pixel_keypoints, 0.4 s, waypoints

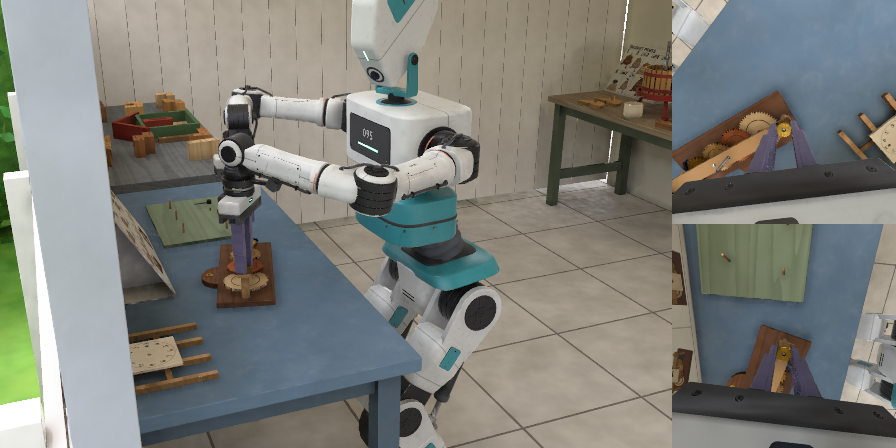R -233 -17 1968, 1 93 36, 95 -12 28, 25. L -200 88 1693, 1 93 37, -26 36 -90, 25. Base. Camera 784, -1 -93 -36

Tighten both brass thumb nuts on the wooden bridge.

R405421500397490499419486501 L405481500403566497412551503 B500500500
